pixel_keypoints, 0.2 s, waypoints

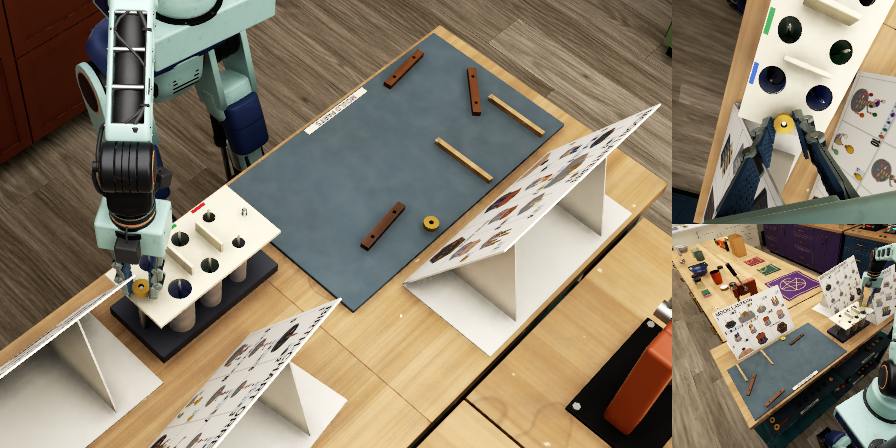R -293 89 1631, -9 58 81, 99 15 0, 29. Base. Camera 1539, 9 -58 -81

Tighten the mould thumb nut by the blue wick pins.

R300519500292584500318589500 B500500500
